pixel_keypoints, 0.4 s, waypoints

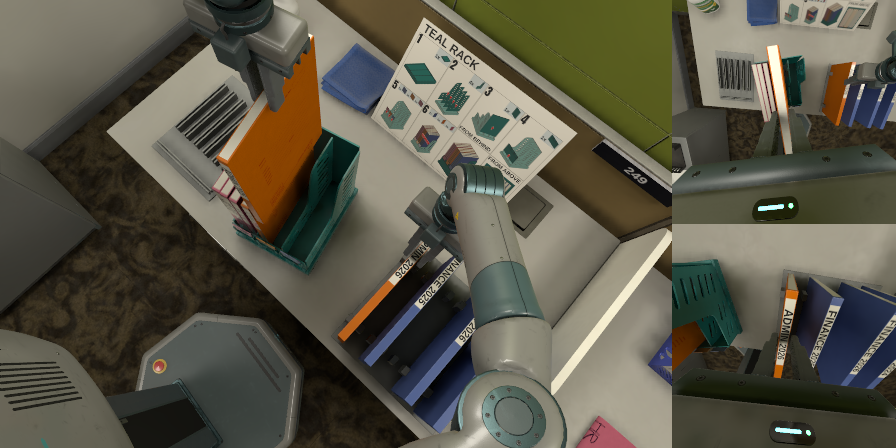R 160 62 909, -18 44 88, 73 66 -18, 24. L -95 -177 631, 0 27 96, 87 48 -13, 18. Camera 1139, 0 -27 -96

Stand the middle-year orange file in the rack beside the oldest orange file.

R598514547568540541584561542 L433299685448364656438355651
